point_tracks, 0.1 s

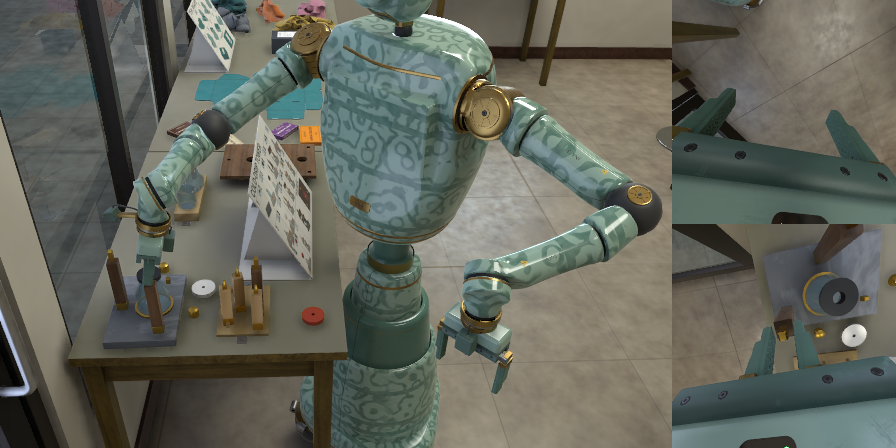R -398 108 1325, -23 81 54, -13 -58 81, 23. L 245 267 1154, -3 82 58, 75 40 -53, 110. Base. Camera 1051, 3 -82 -58
0: (151.7, 228.2, 1.261)
1: (146.5, 280.2, 1.308)
2: (148.9, 267.2, 1.343)
10: (477.7, 320.3, 1.084)
11: (498.5, 386.2, 1.119)
12: (438.1, 349.5, 1.188)
base: (0.000, 0.000, 0.000)

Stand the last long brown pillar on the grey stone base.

0: (151.1, 217.4, 1.246)
1: (146.3, 270.2, 1.295)
2: (149.7, 257.3, 1.330)
10: (477.7, 320.1, 1.084)
11: (498.5, 386.1, 1.119)
12: (438.0, 349.4, 1.188)
